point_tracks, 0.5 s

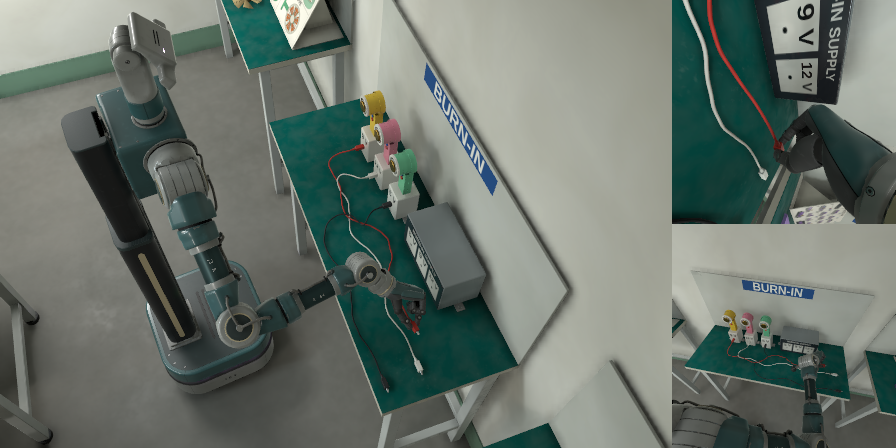R 197 252 1660, 24 93 28, 88 -33 34, 1, tips 15 35 124, 16 57 125, 7 45 63, -10 41 57, -22 42 51. Base. Camera 2396, 0 -54 -84
0: (402.2, 279.1, 1.626)
1: (408.9, 323.2, 1.657)
2: (415.7, 320.1, 1.664)
3: (0.015, 0.035, 0.124)
4: (0.016, 0.057, 0.125)
5: (0.007, 0.045, 0.063)
6: (-0.010, 0.041, 0.057)
7: (-0.022, 0.042, 0.051)
base: (0.000, 0.000, 0.000)

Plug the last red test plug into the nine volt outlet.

0: (396.2, 268.7, 1.596)
1: (401.5, 311.9, 1.638)
2: (406.3, 307.9, 1.650)
3: (0.018, 0.058, 0.115)
4: (0.020, 0.035, 0.115)
5: (0.007, 0.045, 0.062)
6: (-0.011, 0.043, 0.056)
7: (-0.022, 0.042, 0.050)
